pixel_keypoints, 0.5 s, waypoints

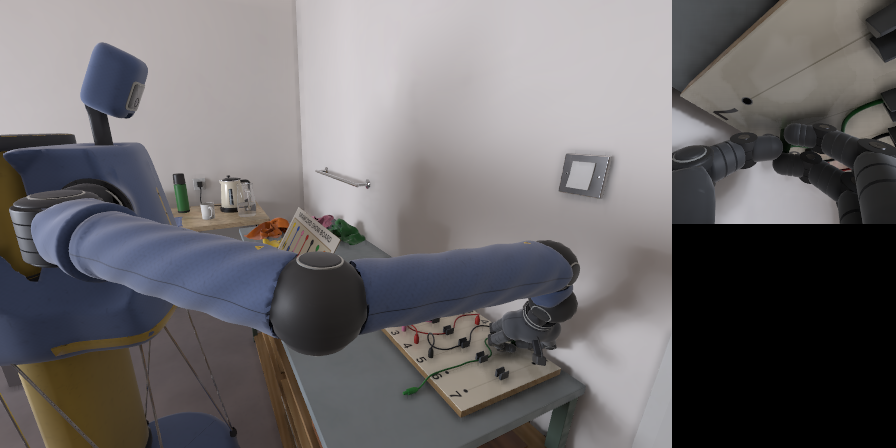R 452 304 801, 17 60 78, -96 -7 26, 0, tips 0 -13 158, 15 9 159, -15 0 156. Base. Camera 566, -1 -96 -29

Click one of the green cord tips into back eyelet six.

R692657504679682506668680504t500502499i500500500m500502503 B500500500
